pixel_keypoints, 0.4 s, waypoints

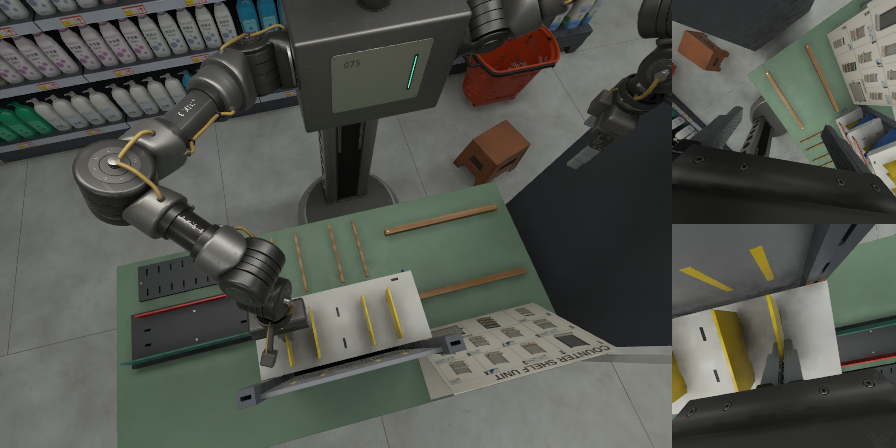R -107 244 738, 7 60 80, -97 22 -8, 3. L 522 -174 707, 1 36 93, -52 80 -30, 110. Base. Camera 1109, -1 -36 -93

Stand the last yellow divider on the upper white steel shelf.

R439633506455663505448666505 L791316501736410501754343501 B500500500
